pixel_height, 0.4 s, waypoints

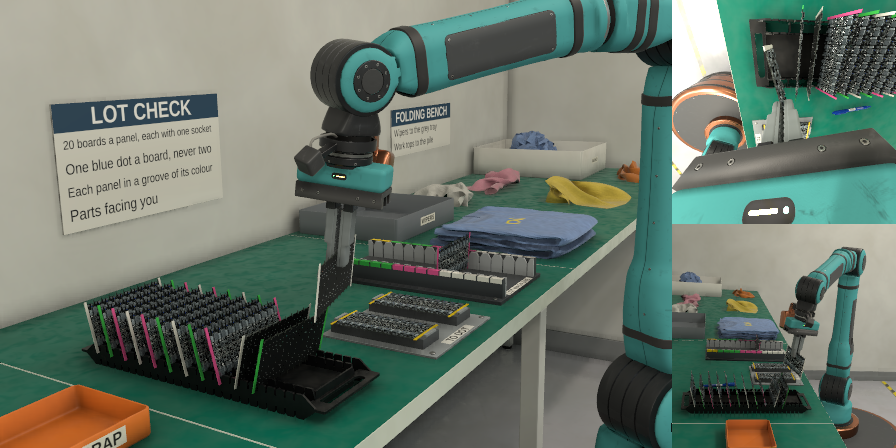R -4 234 935, -11 99 7, -94 -13 31, 4. Camera 407, -1 20 98, 100 3 0

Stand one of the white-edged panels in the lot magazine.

R384236177507435490496
